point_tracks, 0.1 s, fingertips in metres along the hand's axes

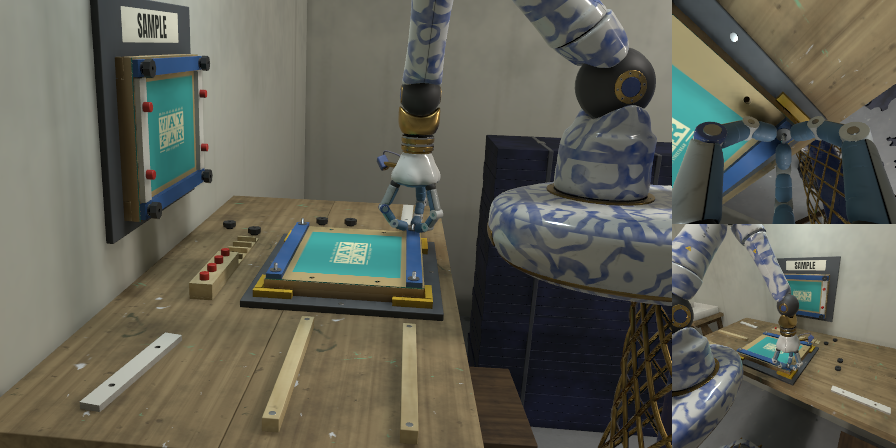R 145 11 1242, -2 96 27, 99 -2 16, 18, tips 0 -18 132, 15 8 133, -14 8 133. Base. Camera 384, 3 -96 -27
0: (415.4, 166.0, 1.211)
1: (402.2, 228.9, 1.239)
2: (421.5, 228.5, 1.245)
3 thumb: (0.000, -0.018, 0.132)
4 index: (0.015, 0.008, 0.133)
5 middle: (-0.014, 0.008, 0.133)
base: (0.000, 0.000, 0.000)

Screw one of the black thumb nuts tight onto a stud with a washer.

0: (415.4, 166.1, 1.211)
1: (400.6, 229.0, 1.239)
2: (423.1, 228.4, 1.246)
3 thumb: (0.000, -0.020, 0.132)
4 index: (0.018, 0.010, 0.133)
5 middle: (-0.017, 0.010, 0.133)
